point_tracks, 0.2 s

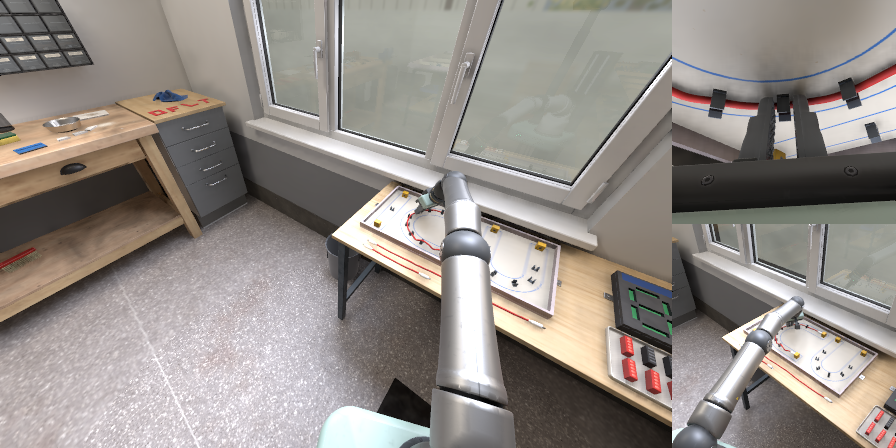R 351 -57 1005, -19 36 91, -91 28 -30, 14. Base. Camera 658, 0 -74 -67
0: (435.1, 196.1, 0.896)
1: (421.9, 208.3, 1.011)
2: (415.3, 210.5, 1.000)
base: (0.000, 0.000, 0.000)

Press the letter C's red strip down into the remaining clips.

0: (435.8, 193.8, 0.889)
1: (422.5, 206.4, 1.004)
2: (415.9, 208.6, 0.993)
